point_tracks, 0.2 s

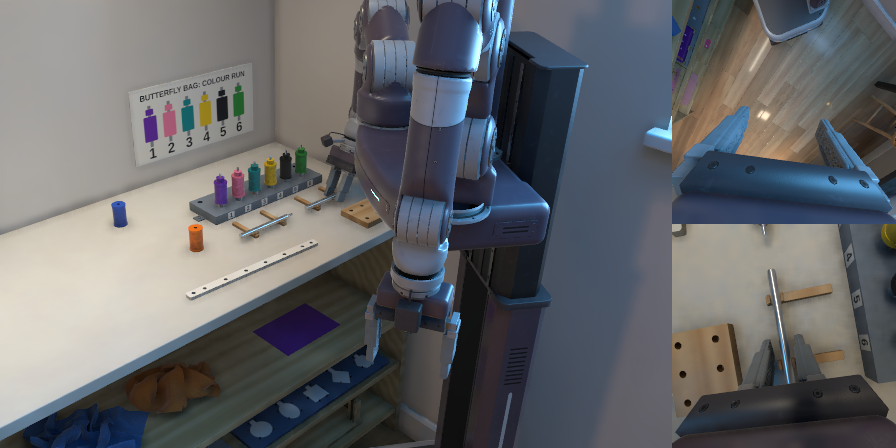R -4 -78 1977, -34 93 17, -71 -37 60, 30. L 102 188 1045, -3 87 49, 95 18 -26, 94. Base. Camera 1704, 4 -88 -48
0: (348.8, 151.2, 1.956)
1: (340.2, 197.1, 1.962)
2: (326.7, 190.5, 1.992)
10: (414.9, 286.0, 0.986)
11: (447.7, 366.3, 1.030)
12: (368.6, 347.7, 1.060)
base: (0.000, 0.000, 0.000)

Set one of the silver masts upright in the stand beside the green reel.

0: (348.9, 151.2, 1.956)
1: (336.2, 195.1, 1.970)
2: (330.8, 192.5, 1.983)
10: (414.8, 286.1, 0.986)
11: (447.6, 366.3, 1.030)
12: (368.5, 347.8, 1.060)
